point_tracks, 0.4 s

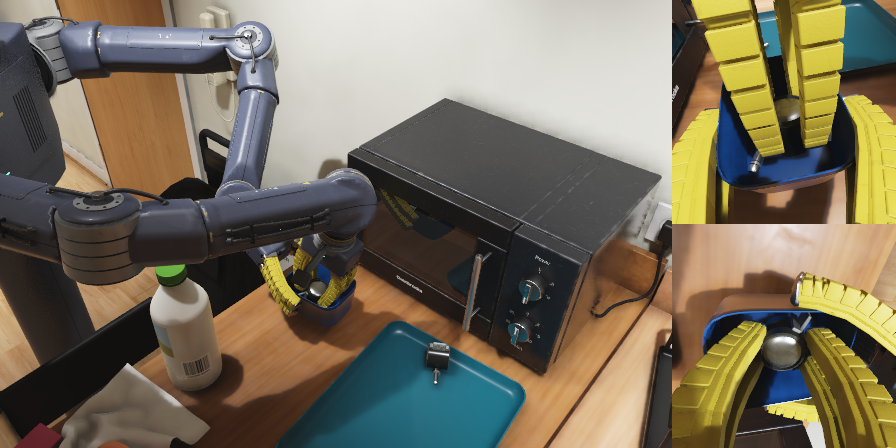R -34 120 1039, -21 66 72, -77 -56 29, 32. L -32 125 1047, 67 70 -26, -69 45 -56, 90. Camera 1738, -1 -79 -62
0: (329.8, 247.8, 0.952)
1: (327.2, 297.9, 1.031)
2: (305.4, 280.8, 1.046)
10: (275.2, 244.9, 1.077)
11: (295.2, 307.7, 1.016)
12: (338.0, 276.3, 1.078)

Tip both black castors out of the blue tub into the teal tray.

0: (330.1, 247.8, 0.952)
1: (330.0, 299.9, 1.029)
2: (303.1, 278.8, 1.048)
10: (275.2, 244.9, 1.077)
11: (296.1, 307.0, 1.017)
12: (337.2, 276.8, 1.076)
